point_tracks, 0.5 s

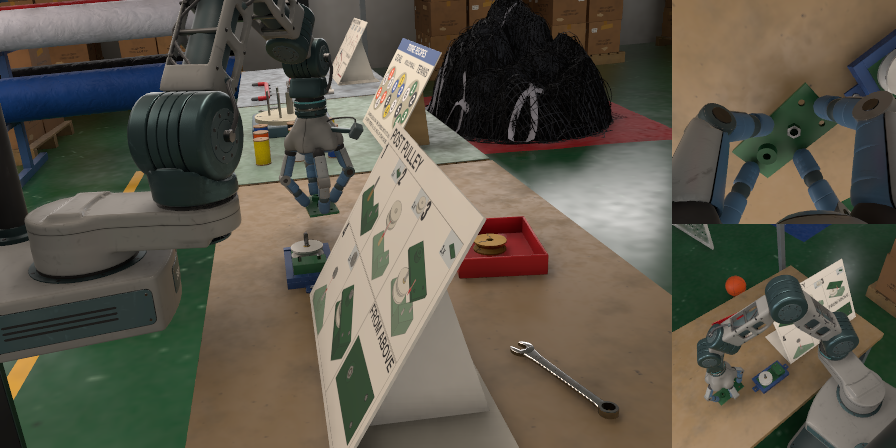R -33 -53 1294, 8 93 35, -98 14 -16, 36, tips 0 -27 156, 53 0 157, 0 27 156, -53 0 157. Base. Camera 471, -8 -93 -35
0: (312.2, 134.6, 1.252)
1: (332.1, 193.5, 1.298)
2: (303.7, 197.5, 1.289)
3: (0.000, -0.027, 0.156)
4: (0.053, 0.000, 0.157)
5: (0.000, 0.027, 0.156)
6: (-0.053, 0.000, 0.157)
base: (0.000, 0.000, 0.000)

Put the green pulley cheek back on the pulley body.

0: (303.0, 141.9, 1.144)
1: (320.9, 206.9, 1.188)
2: (298.1, 209.7, 1.183)
3: (0.000, -0.018, 0.152)
4: (0.036, 0.000, 0.155)
5: (0.000, 0.013, 0.150)
6: (-0.037, 0.000, 0.155)
